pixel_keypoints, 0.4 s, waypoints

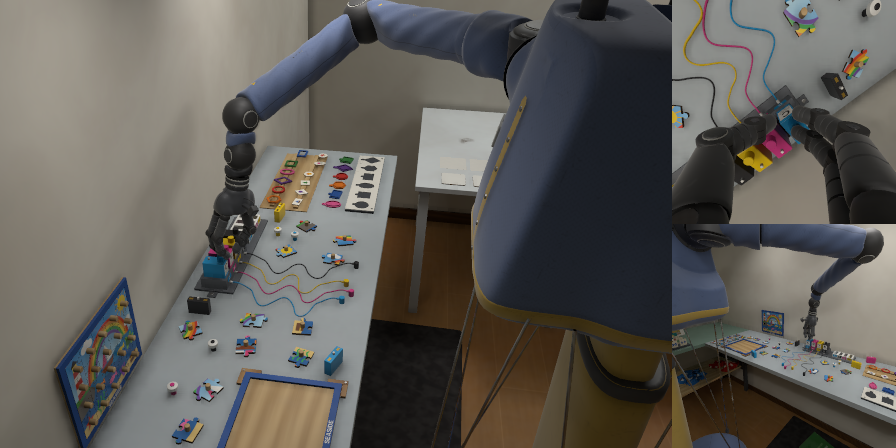R -280 64 1625, -17 89 42, -73 17 -66, 19, tips 0 -21 177, 15 20 178, -15 21 181. Base. Camera 1842, 1 -85 -53

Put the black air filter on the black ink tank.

R398471495401530496386536493t500498500i500503500m500501496 B500500500
